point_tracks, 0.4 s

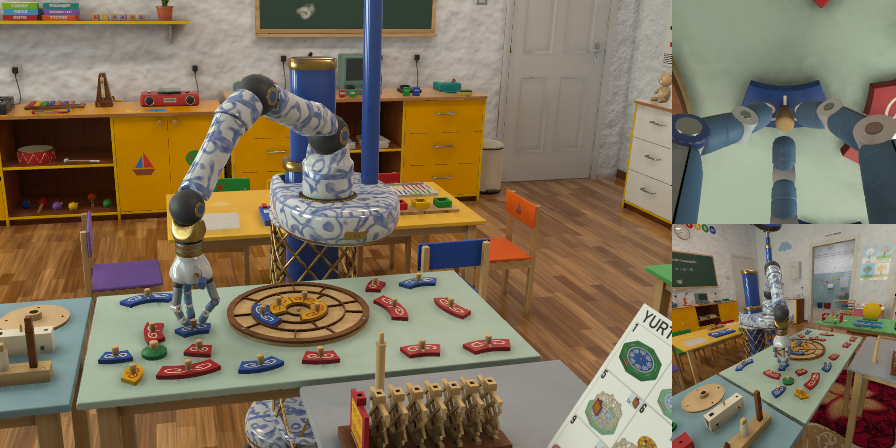R -312 204 1631, -1 95 31, -100 -3 8, 21, tips 0 -19 146, 16 9 147, -16 9 147. Base. Camera 1480, 1 -95 -31
0: (189.6, 264.8, 1.593)
1: (201.8, 316.3, 1.629)
2: (183.2, 315.4, 1.632)
3: (0.000, -0.019, 0.146)
4: (0.016, 0.009, 0.147)
5: (-0.016, 0.009, 0.147)
base: (0.000, 0.000, 0.000)

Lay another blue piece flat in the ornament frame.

0: (190.2, 268.4, 1.596)
1: (199.3, 319.6, 1.632)
2: (186.9, 319.0, 1.634)
3: (0.000, -0.012, 0.146)
4: (0.009, 0.005, 0.147)
5: (-0.010, 0.005, 0.147)
